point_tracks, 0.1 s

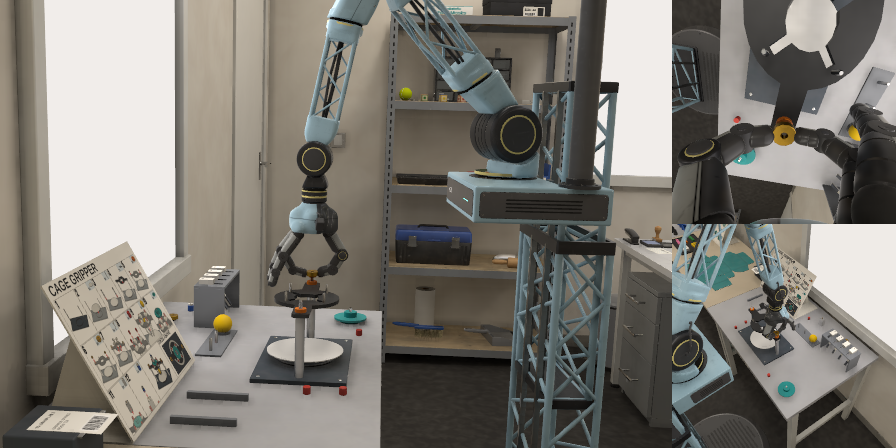R -56 122 1837, -3 99 15, -99 -1 -13, 22, tips 0 -24 157, 30 95 177, 0 22 159, -30 94 176. Base. Camera 574, 3 -99 -15
0: (312.7, 224.3, 1.819)
1: (320.2, 274.6, 1.840)
2: (302.3, 274.5, 1.834)
3: (0.000, -0.024, 0.157)
4: (0.030, 0.095, 0.177)
5: (0.000, 0.022, 0.159)
6: (-0.030, 0.094, 0.176)
base: (0.000, 0.000, 0.000)

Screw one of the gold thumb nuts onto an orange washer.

0: (312.7, 225.3, 1.819)
1: (317.0, 275.5, 1.839)
2: (305.3, 275.5, 1.835)
3: (0.000, -0.009, 0.149)
4: (0.030, 0.095, 0.176)
5: (0.000, -0.002, 0.146)
